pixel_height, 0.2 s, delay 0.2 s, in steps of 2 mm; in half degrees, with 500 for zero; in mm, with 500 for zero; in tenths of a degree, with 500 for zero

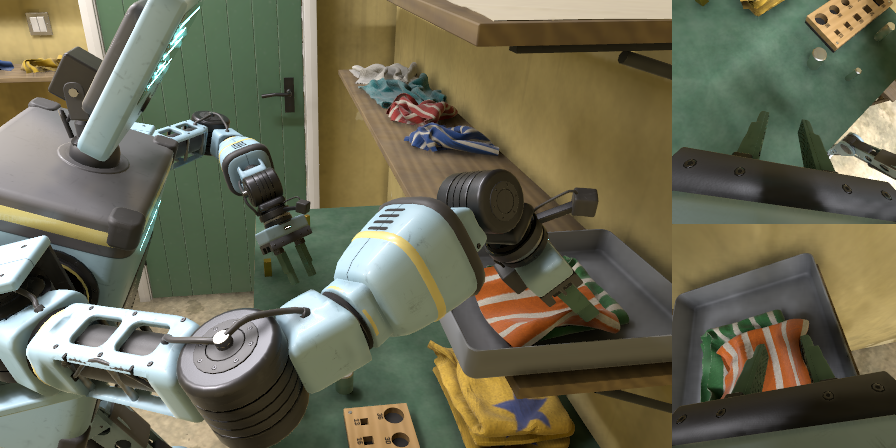R 304 403 561, 71 70 12, 11 6 -99, 42. L -73 648 986, 41 81 -42, -71 0 -70, 38. Base. Camera 1600, 0 47 88, 100 0 0

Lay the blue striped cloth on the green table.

R581297603495501499520 L301274476 B500500500
